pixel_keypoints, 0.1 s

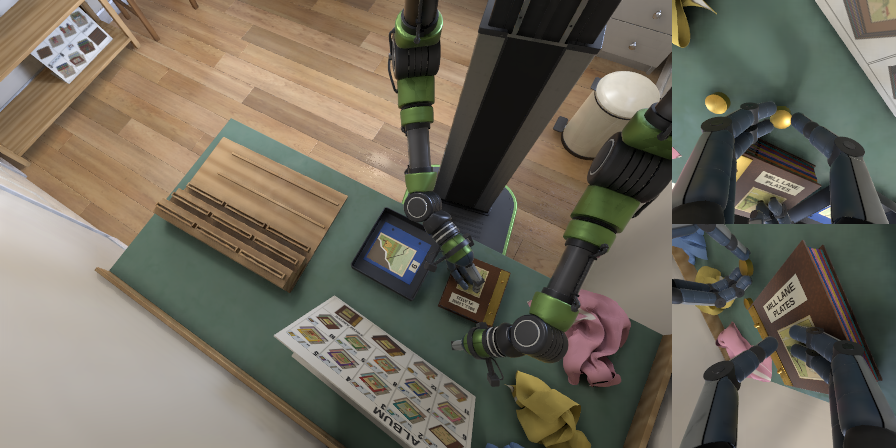R 337 151 925, 47 78 41, -32 -29 90, 12, tips 0 -15 145, 12 14 147, -12 14 147. L 330 295 901, 12 35 93, -99 7 10, 16, tips 0 16 146, 12 -17 146, -12 -18 147. Base. Camera 1011, -12 -35 -93

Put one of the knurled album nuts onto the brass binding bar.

R615536517639595507626583523t500500500i500517503m500517503 L647677499629680499639680500t500493497i500505498m500507498 B500500500
